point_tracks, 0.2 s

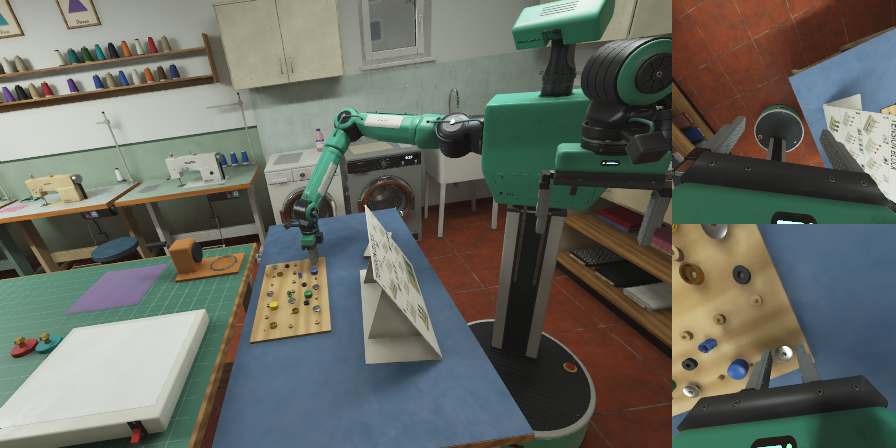R -83 137 1262, 12 89 44, 18 -46 87, 35. L 370 8 468, 13 89 44, -86 -12 50, 110. Base. Camera 1511, -12 -89 -44
0: (308.9, 231.0, 1.209)
1: (312.0, 261.8, 1.238)
2: (315.4, 254.1, 1.286)
10: (609.2, 146.5, 0.416)
11: (536.6, 222.9, 0.501)
12: (648.9, 234.8, 0.436)
base: (0.000, 0.000, 0.000)

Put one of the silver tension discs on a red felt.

0: (308.9, 231.1, 1.209)
1: (313.1, 259.4, 1.253)
2: (314.4, 256.5, 1.271)
10: (609.0, 146.6, 0.416)
11: (536.5, 223.0, 0.501)
12: (648.8, 234.9, 0.436)
